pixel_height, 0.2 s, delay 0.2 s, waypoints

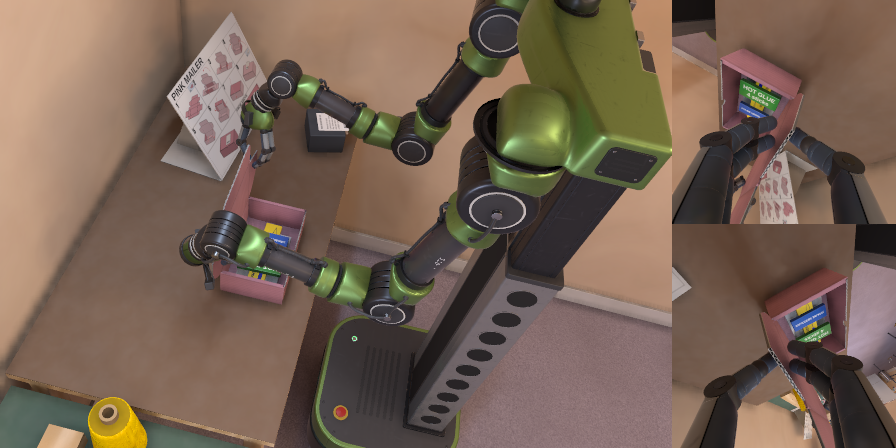R -45 1172 1085, 0 88 -47, 85 -25 -47, 7, tips 0 -12 146, 12 12 147, -12 12 147. L -105 1173 775, 18 88 44, -96 25 -12, 11, tips 0 12 145, 12 -16 146, -12 -16 146. Base. Camera 1372, 11 79 61, 99 -14 0

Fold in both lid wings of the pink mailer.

R256160200500508500496t500501500i500494500m500499500 L218257199500492500494t500499500i500506500m500504500 B500500500
